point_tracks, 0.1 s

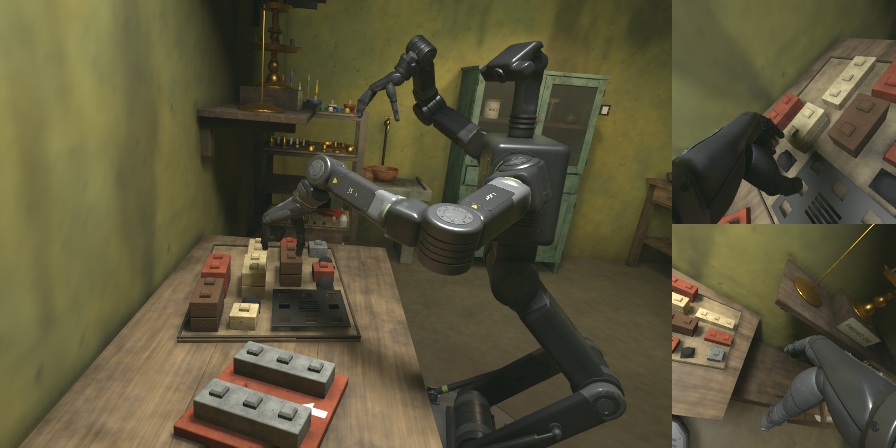R 132 -336 1337, -8 95 31, -97 -14 19, 96, tips 15 -12 123, 21 106 124, 4 106 125, -13 107 122, -28 104 102. L -127 56 1005, -6 93 37, 97 15 -21, 45, tips 15 -5 125, 15 -88 126, 6 -43 74, -10 -40 66, -21 -39 59. Base. Camera 1324, 8 -95 -31
0: (381.6, 74.0, 1.300)
1: (396.0, 116.5, 1.326)
2: (359.0, 113.0, 1.348)
3: (0.015, -0.012, 0.123)
4: (0.021, 0.106, 0.124)
5: (0.004, 0.106, 0.125)
6: (-0.013, 0.107, 0.122)
7: (-0.028, 0.104, 0.102)
10: (281.7, 198.2, 0.961)
11: (294.0, 249.2, 0.998)
12: (267.6, 244.8, 1.012)
13: (0.015, -0.005, 0.125)
14: (0.015, -0.088, 0.126)
15: (0.006, -0.043, 0.074)
16: (-0.010, -0.040, 0.066)
17: (-0.021, -0.039, 0.059)
base: (0.000, 0.000, 0.000)

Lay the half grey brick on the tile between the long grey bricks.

10: (286.8, 193.8, 1.008)
11: (297.7, 243.7, 1.038)
12: (274.2, 238.0, 1.062)
15: (0.006, -0.043, 0.075)
